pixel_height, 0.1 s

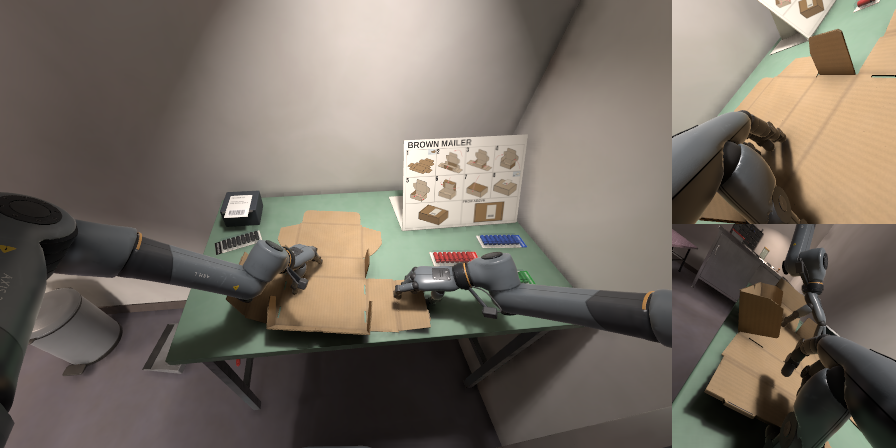R 199 629 354, -32 95 6, -93 -33 18, 36, tips 17 11 112, 27 82 114, 6 44 75, -13 40 67. L -86 637 437, 1 100 4, -47 4 -88, 96, tips 17 14 121, 29 -106 124, 6 -107 124, -18 -107 121. Base. Head -1 45. Camera 653, 0 70 71, 100 0 0

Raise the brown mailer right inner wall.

R406290055501500504499t500500500i500500500m500500500r500500500 L306276004499499500492t503495501i500500500m500507502r500500500 B500500500
